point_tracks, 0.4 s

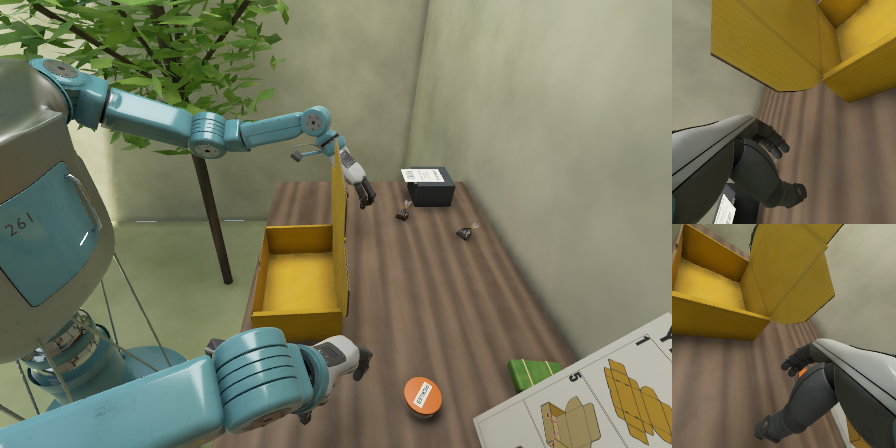R -8 239 479, -1 79 61, 70 -43 57, 78, tips 15 0 124, 21 93 126, 4 93 125. L 50 -67 888, 17 66 73, -71 -43 56, 50, tips 15 -14 124, 21 -79 125, 4 -80 125. Base. Camera 562, 1 -80 -60
0: (329.3, 341.1, 0.406)
1: (303.3, 415.4, 0.451)
2: (352.5, 366.5, 0.507)
3: (0.015, 0.000, 0.124)
4: (0.021, 0.093, 0.126)
5: (0.004, 0.093, 0.125)
10: (347.3, 162.0, 0.801)
11: (344.1, 192.9, 0.908)
12: (363.7, 203.1, 0.869)
13: (0.015, -0.014, 0.124)
14: (0.021, -0.079, 0.125)
15: (0.004, -0.080, 0.125)
base: (0.000, 0.000, 0.000)

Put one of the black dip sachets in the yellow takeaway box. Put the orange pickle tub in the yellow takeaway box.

0: (329.3, 341.1, 0.406)
1: (303.3, 415.5, 0.451)
2: (352.5, 366.6, 0.507)
4: (0.021, 0.094, 0.126)
10: (347.3, 162.0, 0.801)
11: (344.0, 192.9, 0.908)
12: (363.7, 203.2, 0.869)
base: (0.048, 0.003, 0.010)
